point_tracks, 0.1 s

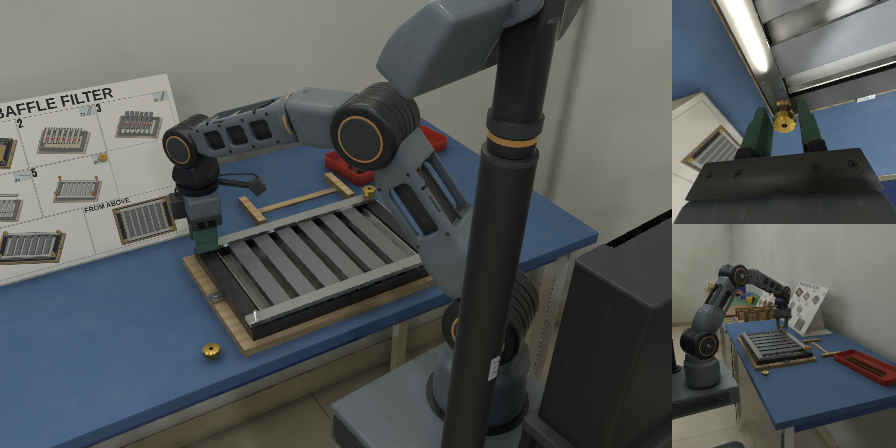R -231 25 1248, 0 84 55, 38 51 -77, 33. Base. Camera 766, 1 -83 -56
0: (195.6, 177.2, 1.183)
1: (199.1, 229.2, 1.269)
2: (206.3, 245.3, 1.228)
base: (0.000, 0.000, 0.000)

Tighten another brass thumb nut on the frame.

0: (194.7, 177.0, 1.181)
1: (191.9, 231.4, 1.262)
2: (212.6, 242.3, 1.234)
base: (0.000, 0.000, 0.001)
